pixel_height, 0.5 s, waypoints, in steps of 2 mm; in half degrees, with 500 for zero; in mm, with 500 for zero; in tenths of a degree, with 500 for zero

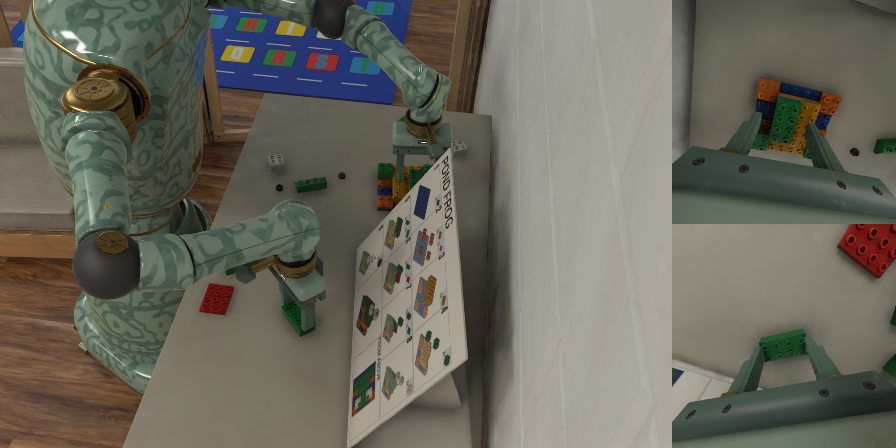R -68 1018 786, -1 100 0, -56 0 83, 57. L 166 994 1113, 0 100 0, -100 0 4, 62. Base. Camera 1790, 0 71 70, 100 0 0

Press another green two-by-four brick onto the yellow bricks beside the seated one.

R312264421499513500490 L386159416500489501500 B500500500
